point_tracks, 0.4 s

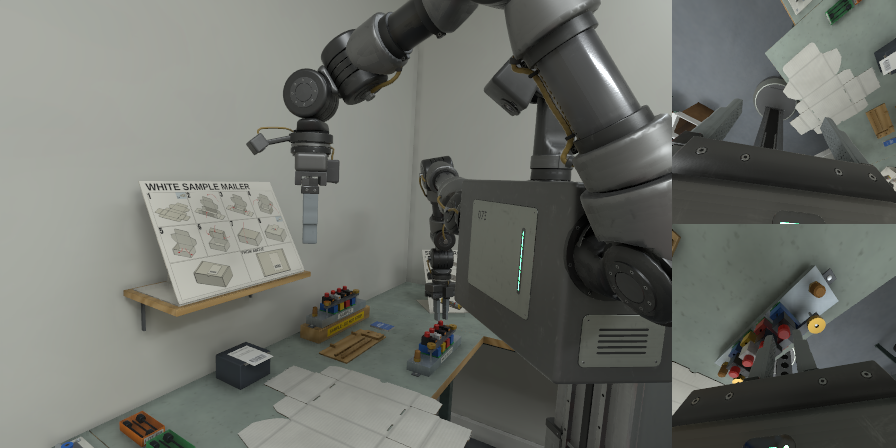R 374 329 1397, 1 100 4, 90 -2 43, 25. L -43 10 635, -3 99 12, -8 -12 99, 110. Camera 605, 3 -99 -12
0: (440.3, 282.0, 1.392)
1: (435.1, 316.2, 1.387)
2: (445.1, 314.7, 1.406)
10: (309.8, 153.8, 0.621)
11: (307.7, 223.9, 0.699)
12: (308.8, 235.1, 0.571)

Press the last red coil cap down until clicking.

0: (442.5, 282.4, 1.384)
1: (437.2, 315.5, 1.393)
2: (442.7, 314.8, 1.404)
10: (309.8, 153.7, 0.621)
11: (307.6, 223.7, 0.700)
12: (308.8, 234.8, 0.571)
